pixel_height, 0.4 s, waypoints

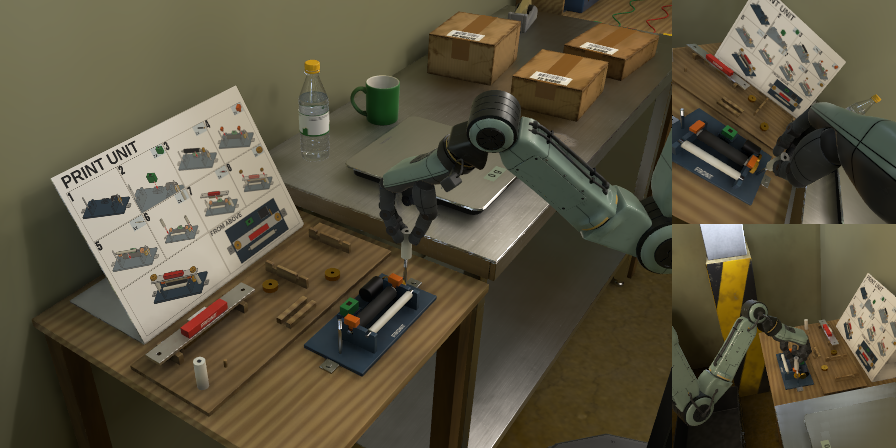R 105 720 1044, 0 100 0, -81 0 59, 6, tips 20 43 148, 31 66 149, 8 71 150, -13 52 67. Base. Camera 813, -1 56 83, 100 2 0

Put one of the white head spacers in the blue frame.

R406234086502500502494t500512496i499495498m500491496r500500500 B501500500
